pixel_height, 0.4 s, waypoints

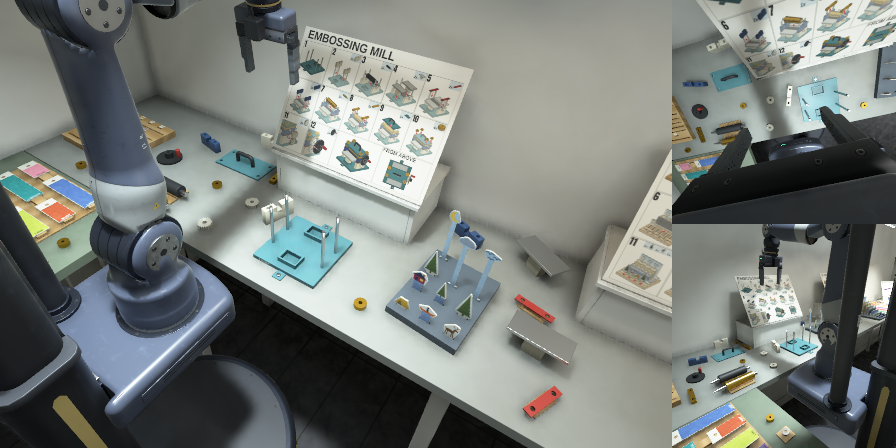R -113 341 841, 5 100 7, 87 -1 -49, 100. Base. Camera 702, 3 66 75, 100 -5 0

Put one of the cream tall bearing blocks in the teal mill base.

R258064319507496498500 B500500500
